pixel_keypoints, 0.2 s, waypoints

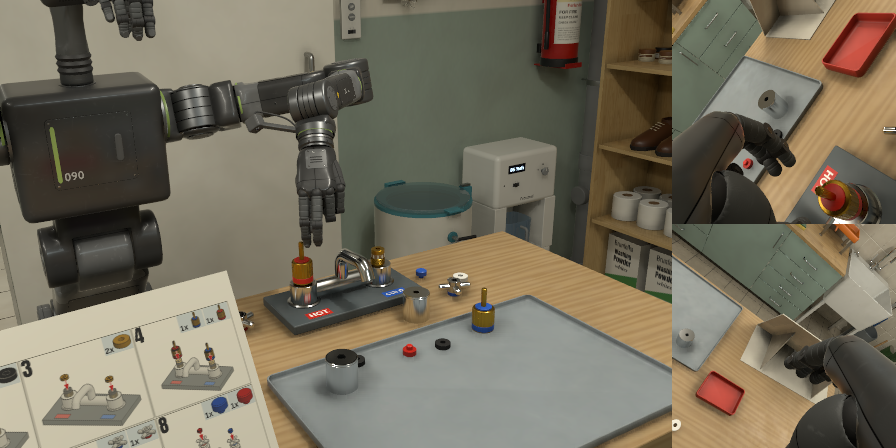R -280 -275 965, 3 94 34, 47 29 -84, 96, tips 15 -12 123, 21 106 124, 4 106 125, -13 107 122, -28 104 102. L -39 13 1145, 4 94 35, -6 -34 94, 44, tips 15 -17 124, 24 -77 126, 7 -77 125, -10 -41 66, -22 -39 60. Camera 1402, -4 -94 -34

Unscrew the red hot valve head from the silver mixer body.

R289104500292203500310207500 L460404504465496506463519502t500500500i500500500r500500500l500500500
